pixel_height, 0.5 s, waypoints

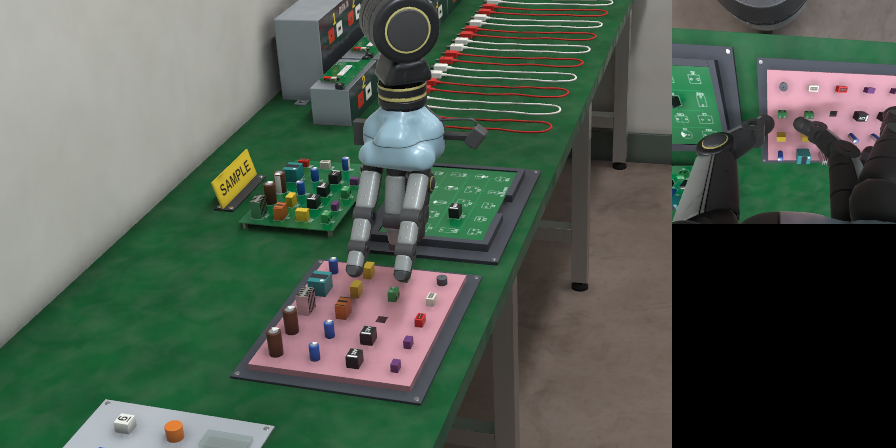R 36 667 1275, -1 100 -4, -35 -4 -94, 25, tips 0 -25 175, 30 125 157, 0 23 179, -30 123 159. Camera 736, -4 45 89, 100 9 0

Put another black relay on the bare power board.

R367293060499500500501t500500500i500500500m500500500r500503497
